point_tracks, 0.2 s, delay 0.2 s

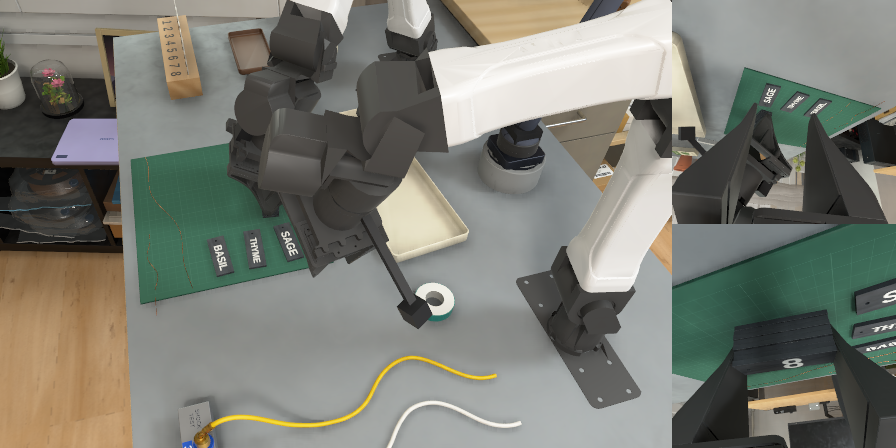R -104 -48 877, -50 63 59, 15 73 -67, 70. L -4 46 660, -28 30 91, -88 31 -37, 44. Camera 640, 1 -67 -74
0: (304.5, 135.7, 0.807)
1: (265.9, 172.4, 0.907)
2: (269.8, 212.7, 0.848)
10: (365.3, 233.7, 0.550)
11: (306.7, 271.9, 0.648)
12: (355.0, 253.7, 0.672)

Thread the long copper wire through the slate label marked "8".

0: (304.2, 136.0, 0.806)
1: (265.3, 171.4, 0.908)
2: (269.2, 214.1, 0.845)
10: (365.3, 233.7, 0.550)
11: (306.8, 272.0, 0.648)
12: (355.1, 253.7, 0.672)
